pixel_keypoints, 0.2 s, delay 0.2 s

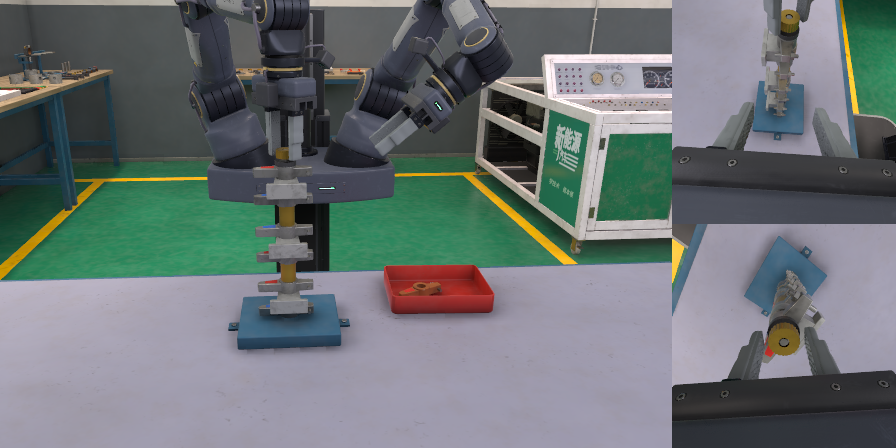R -86 -124 999, -1 94 33, 70 24 -67, 42. L 76 -138 1009, -77 62 16, -8 -33 94, 62. Base. Camera 548, 0 -94 -33

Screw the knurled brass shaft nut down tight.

R447280500430389476466388524 L599308500 B500500500
